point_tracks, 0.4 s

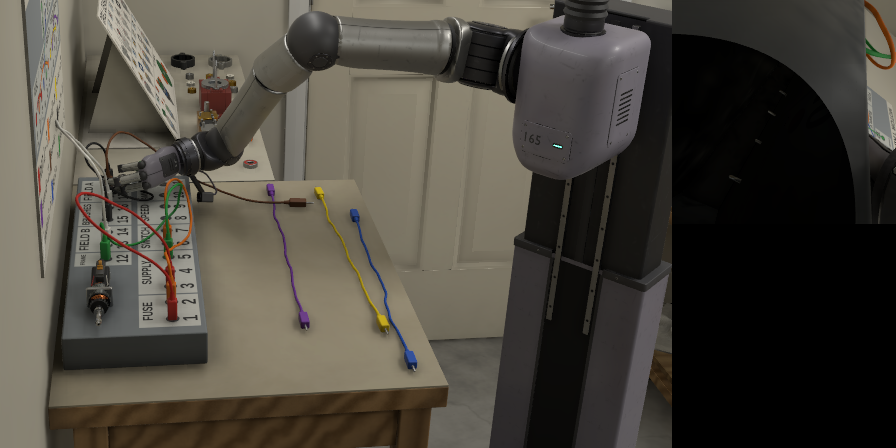R -372 -67 1858, -97 17 17, -12 27 -96, 6, tips 10 29 104, 20 47 105, 5 49 105, -8 36 47. Base. Camera 1700, 5 -90 -42
0: (179.6, 170.1, 1.838)
1: (113.5, 181.0, 1.871)
2: (108.6, 184.7, 1.846)
3: (0.010, 0.029, 0.104)
4: (0.020, 0.047, 0.105)
5: (0.005, 0.049, 0.105)
6: (-0.008, 0.036, 0.047)
base: (0.000, 0.000, 0.000)

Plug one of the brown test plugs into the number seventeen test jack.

0: (179.5, 175.6, 1.846)
1: (113.9, 189.6, 1.877)
2: (110.0, 192.0, 1.857)
3: (0.019, 0.070, 0.078)
4: (0.015, 0.024, 0.093)
5: (0.003, 0.027, 0.092)
6: (-0.008, 0.035, 0.048)
